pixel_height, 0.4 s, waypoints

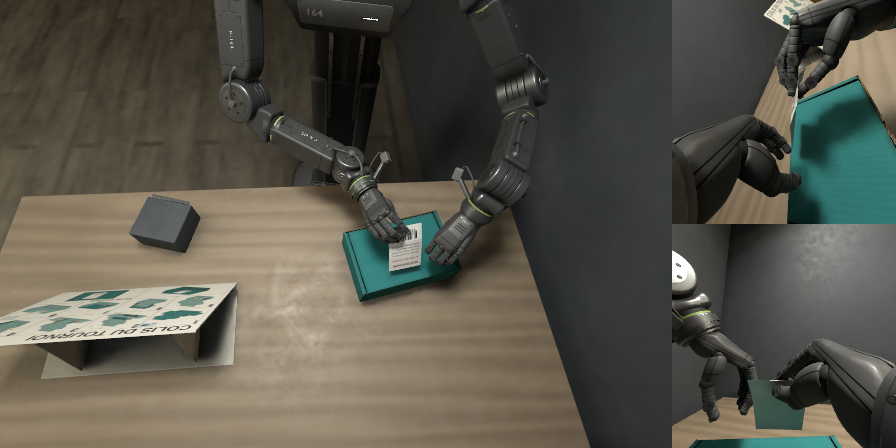R 173 635 286, 73 44 -53, -16 -63 -76, 0, tips 13 35 104, 18 42 105, 4 48 103, -10 50 102, -23 53 91. L 255 677 267, 0 100 0, 70 0 72, 26, tips 13 -20 104, 18 -59 106, 3 -59 105, -11 -59 102, -23 -61 92. Base. Camera 829, 4 90 43, 100 -4 0

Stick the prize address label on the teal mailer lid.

R398232153500497502500t501506498i499493497m500499499r500501500l500500500 L434247150500501500501t500500500i500500500m500500500r500500500l500500500 B500500500
